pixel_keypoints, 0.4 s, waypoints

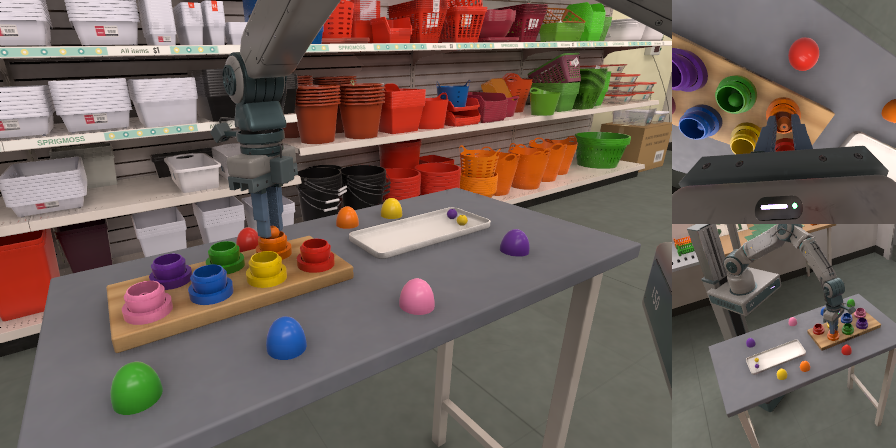R -106 3 656, 4 93 36, 49 -33 81, 21. Base. Camera 304, -4 -93 -36

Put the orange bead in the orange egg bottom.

R426391500424510493443493507 B500500500
